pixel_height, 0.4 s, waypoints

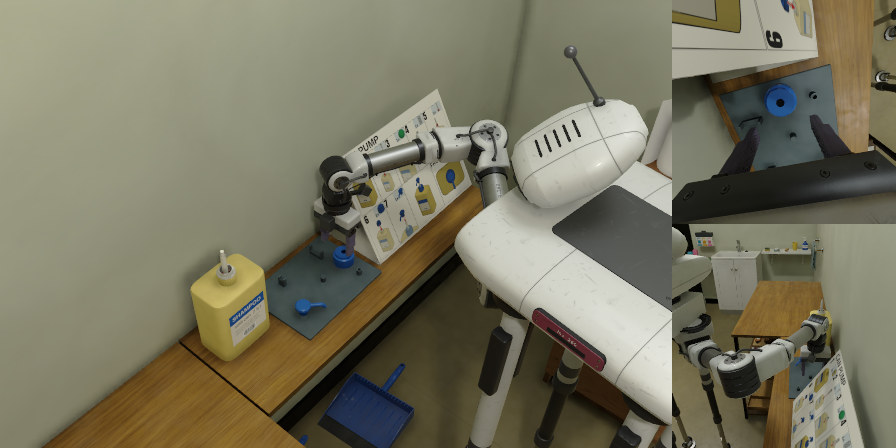R -5 1285 1280, 1 100 0, 75 0 -66, 70. Base. Camera 1377, 0 69 72, 100 1 0

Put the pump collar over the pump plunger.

R342251041500500500500
